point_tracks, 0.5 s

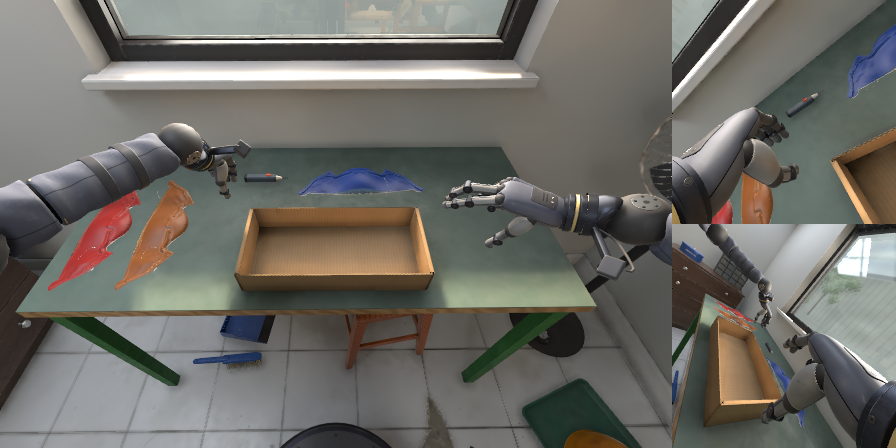R 250 -3 562, -51 32 80, -72 -66 -20, 96, tips 15 -12 123, 24 106 124, 7 106 125, -10 40 66, -21 39 60. L -266 -96 758, 0 64 77, 4 77 -64, 44, tips 15 -18 124, 21 -76 126, 4 -77 125, -12 -77 122, -27 -79 109. Base. Head 0 50. Camera 1421, 0 -65 -76
0: (538.0, 196.1, 0.466)
1: (489.8, 241.8, 0.574)
2: (449.9, 200.2, 0.551)
3: (0.015, -0.012, 0.123)
4: (0.024, 0.106, 0.124)
5: (0.007, 0.106, 0.125)
6: (-0.010, 0.040, 0.066)
7: (-0.021, 0.039, 0.060)
10: (213.5, 143.8, 0.666)
11: (225.7, 193.3, 0.737)
12: (230.4, 175.9, 0.778)
13: (0.015, -0.018, 0.124)
14: (0.021, -0.076, 0.126)
15: (0.004, -0.077, 0.125)
16: (-0.012, -0.077, 0.122)
17: (-0.027, -0.079, 0.109)
base: (0.000, 0.000, 0.000)
head: (-0.002, 0.874)

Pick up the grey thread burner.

0: (535.8, 194.8, 0.472)
1: (488.6, 240.7, 0.578)
2: (448.9, 199.4, 0.556)
6: (-0.010, 0.041, 0.066)
10: (214.8, 144.1, 0.672)
11: (226.6, 193.4, 0.743)
12: (231.3, 176.1, 0.785)
16: (-0.012, -0.078, 0.122)
base: (0.113, 0.000, 0.005)
